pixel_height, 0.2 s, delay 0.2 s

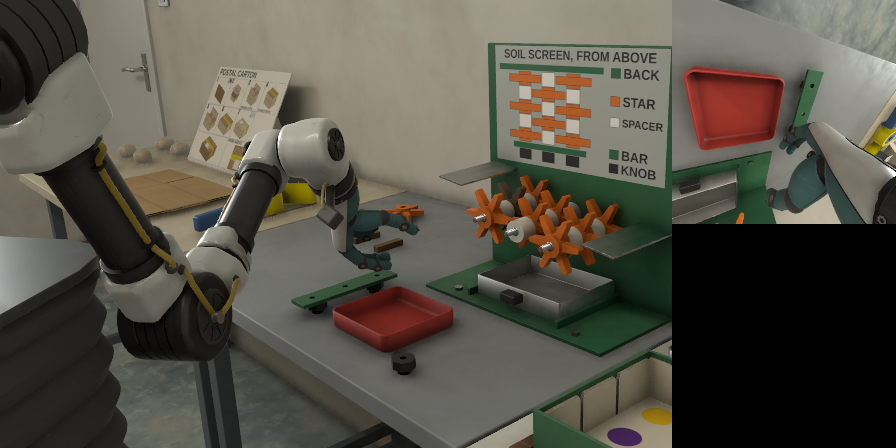R 58 380 1090, 83 46 30, -55 74 38, 59, tips 15 9 124, 23 84 125, 7 84 125, -10 40 66, -21 39 59. Base. Camera 480, -2 30 95, 100 8 0

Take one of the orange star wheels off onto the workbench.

R433234117479471449499t500500500i500500500m500500500r500500500l500500500 B500500500
